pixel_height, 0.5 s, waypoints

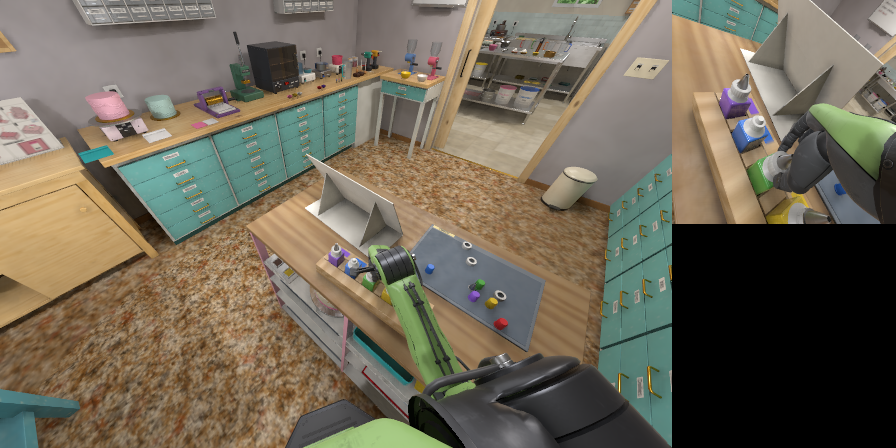R 112 594 372, 0 100 0, 6 0 100, 16, tips 10 25 125, 19 66 126, 7 45 69, -11 42 61. Base. Head -17 46. Camera 709, 0 72 70, 100 0 0

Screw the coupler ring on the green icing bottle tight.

R372271116500500500507t502495500i498506500m500500499r500500500 B500500500
